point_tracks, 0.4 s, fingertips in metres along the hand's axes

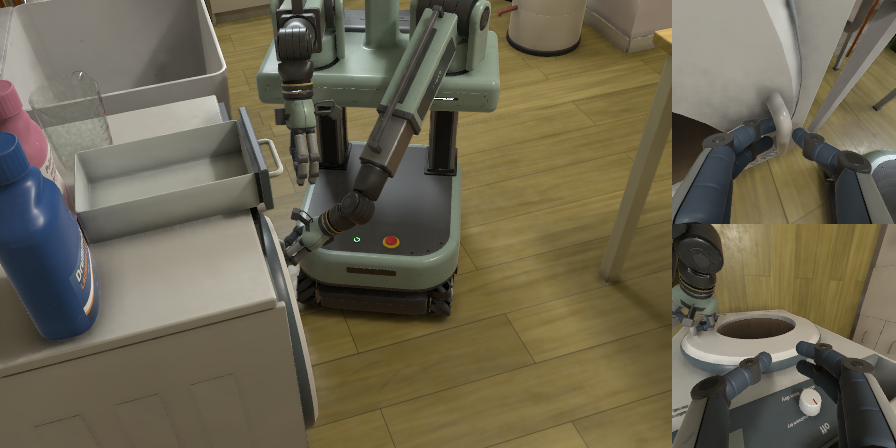R -64 -96 1303, 5 96 28, 30 25 -92, 26, tips 0 -22 145, 12 21 146, -12 21 146. L -129 65 1632, -73 41 55, 16 -68 72, 17, tips 0 18 145, 12 -14 146, -12 -19 146. Camera 1596, -5 -73 -68
0: (298.0, 111.9, 1.269)
1: (299.4, 171.6, 1.324)
2: (305.4, 176.0, 1.282)
3 thumb: (0.000, -0.022, 0.145)
4 index: (0.012, 0.021, 0.146)
5 middle: (-0.012, 0.021, 0.146)
10: (317.2, 229.8, 1.565)
11: (283.8, 244.5, 1.645)
12: (280.6, 255.2, 1.618)
13 thumb: (0.000, 0.018, 0.145)
14 index: (0.012, -0.014, 0.146)
15 middle: (-0.012, -0.019, 0.146)

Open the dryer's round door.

0: (298.1, 112.0, 1.269)
1: (299.4, 171.7, 1.324)
2: (305.4, 176.0, 1.282)
10: (315.7, 229.9, 1.567)
11: (281.9, 246.4, 1.641)
12: (279.8, 253.3, 1.624)
13 thumb: (0.000, 0.010, 0.145)
14 index: (0.012, -0.007, 0.147)
15 middle: (-0.012, -0.013, 0.146)
